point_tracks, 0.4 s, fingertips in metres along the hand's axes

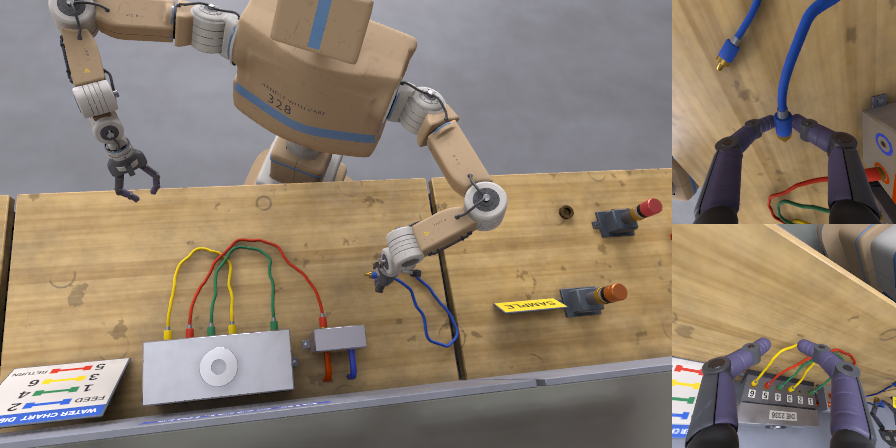R -519 -82 1314, 7 63 77, 86 -43 27, 31, tips 0 -24 146, 0 23 146. L 121 146 1382, -12 27 95, -15 95 -29, 14, tips 0 15 145, 0 -16 146. Base. Camera 1426, 14 -31 -94
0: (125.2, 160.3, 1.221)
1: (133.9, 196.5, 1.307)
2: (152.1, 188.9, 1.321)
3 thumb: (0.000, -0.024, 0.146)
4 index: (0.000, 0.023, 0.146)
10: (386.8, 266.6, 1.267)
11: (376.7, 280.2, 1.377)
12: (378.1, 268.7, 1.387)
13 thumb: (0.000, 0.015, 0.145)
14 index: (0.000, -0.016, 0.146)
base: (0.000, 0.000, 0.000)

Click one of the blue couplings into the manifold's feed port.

0: (125.2, 160.3, 1.222)
1: (134.0, 196.5, 1.308)
2: (152.1, 188.8, 1.321)
10: (374.4, 266.1, 1.261)
11: (368.1, 283.3, 1.367)
12: (364.4, 277.4, 1.373)
13 thumb: (0.000, -0.012, 0.131)
14 index: (0.000, 0.022, 0.122)
